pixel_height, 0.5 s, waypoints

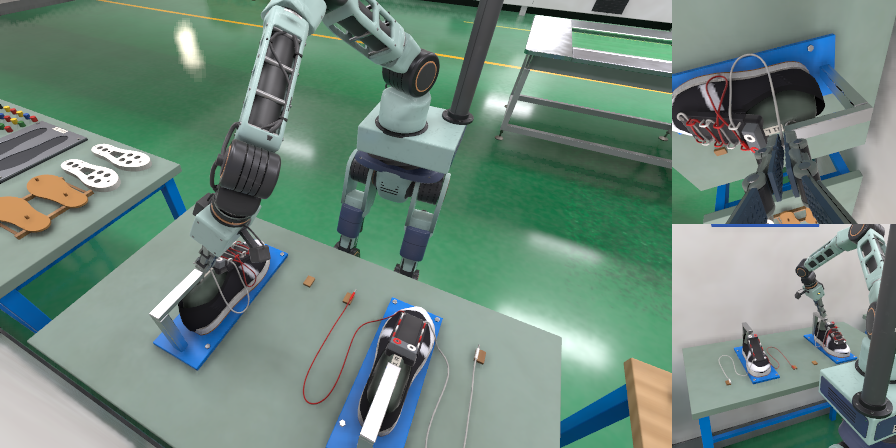R -243 510 404, -47 87 13, -39 -8 -92, 5. Base. Camera 698, 1 71 71, 100 -2 0

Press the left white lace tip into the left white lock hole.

R211244203453484445495 B500500500
